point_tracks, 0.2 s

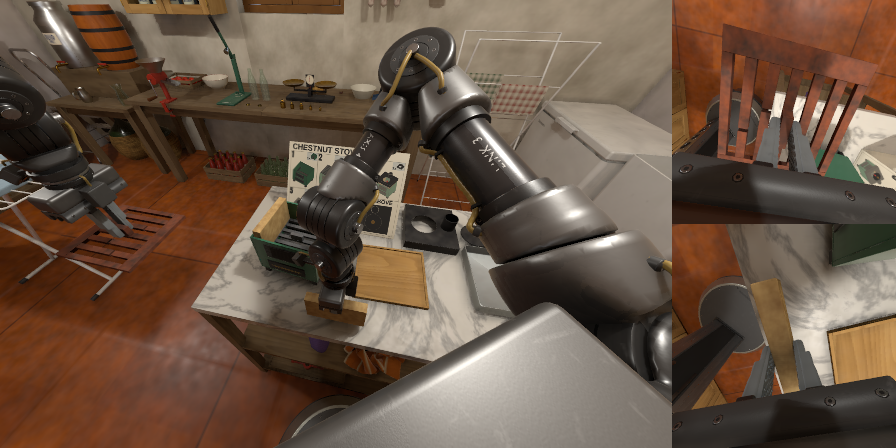R 0 191 541, 0 70 72, 21 -70 68, 24. L -451 9 468, 0 70 72, 22 -70 68, 12. Base. Head -23 46. Camera 635, 0 -69 -72
0: (334.9, 275.5, 0.456)
1: (333.0, 310.6, 0.527)
2: (336.8, 293.6, 0.556)
10: (70.7, 179.1, 0.382)
11: (125.7, 222.0, 0.479)
12: (112.4, 232.8, 0.457)
base: (0.000, 0.000, 0.000)
head: (-0.393, 0.801)

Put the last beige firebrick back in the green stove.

0: (335.5, 258.4, 0.416)
1: (334.2, 293.5, 0.496)
2: (335.8, 285.3, 0.510)
10: (68.6, 178.0, 0.378)
11: (122.1, 223.3, 0.471)
12: (113.5, 230.2, 0.457)
head: (-0.391, 0.800)
